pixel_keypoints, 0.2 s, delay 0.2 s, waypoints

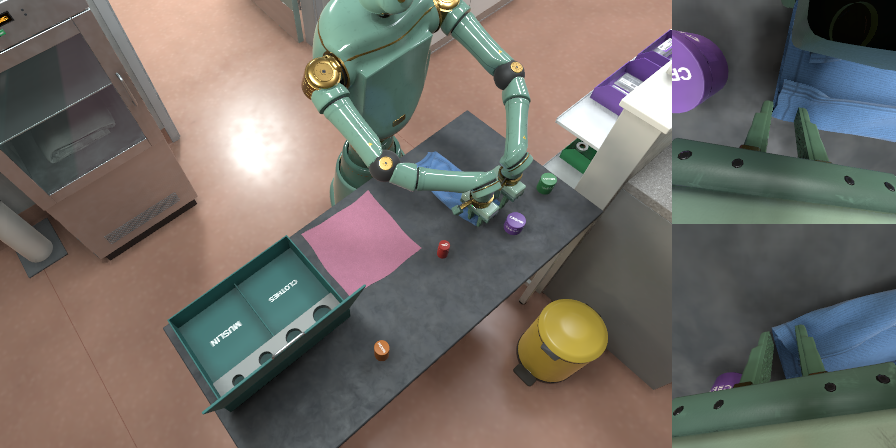R 451 -16 1569, 13 47 87, -63 -64 44, 27. L 533 -75 1598, 2 54 84, -62 -65 43, 26. Base. Camera 1398, -8 -50 -86

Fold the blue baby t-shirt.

R643466499642499502631485500 L672434499655458500665472502 B500500499
